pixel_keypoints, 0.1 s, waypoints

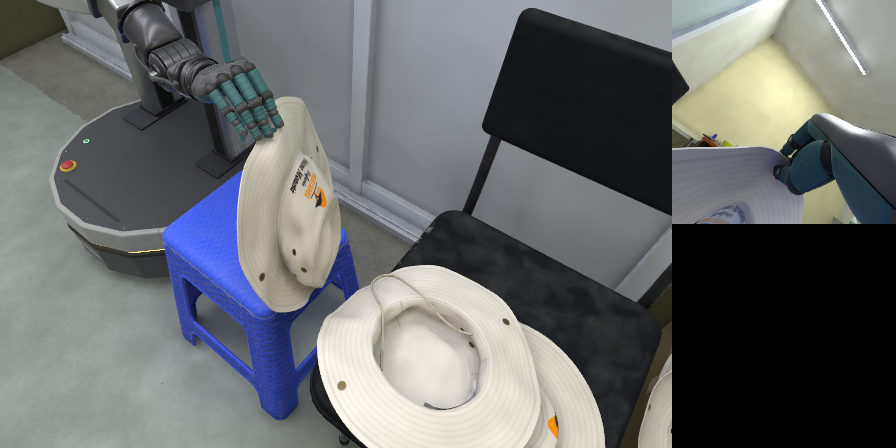R -88 -137 666, 61 79 -6, 30 -30 -91, 0, tips 14 41 122, 22 52 120, 2 49 124, -13 48 119, -27 51 106. Camera 1278, 0 -62 -78

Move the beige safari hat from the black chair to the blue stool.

R392302563439399563441391565t507535479i498482491m503487493r500501500l500501501
